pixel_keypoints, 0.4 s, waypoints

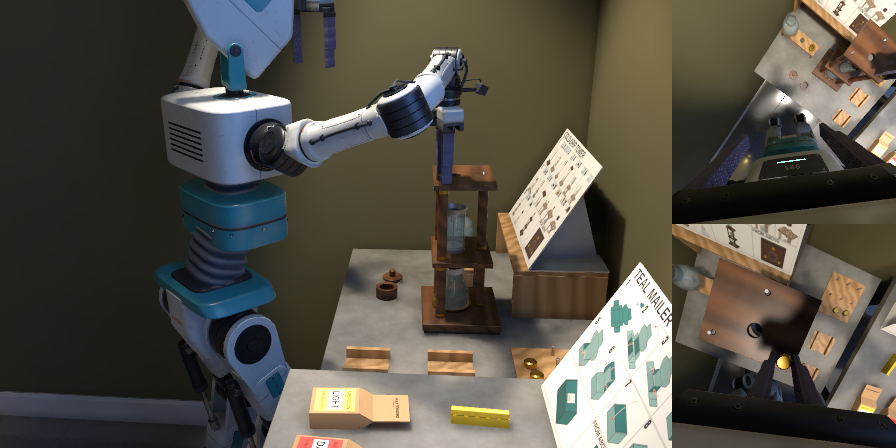R 248 -109 1583, 3 94 34, 12 34 -93, 27. L -57 -412 1736, 3 94 34, 61 25 -75, 128. Base. Camera 1555, -3 -94 -34

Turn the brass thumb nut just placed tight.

R607351500610426494602430506 L474181500 B500500500
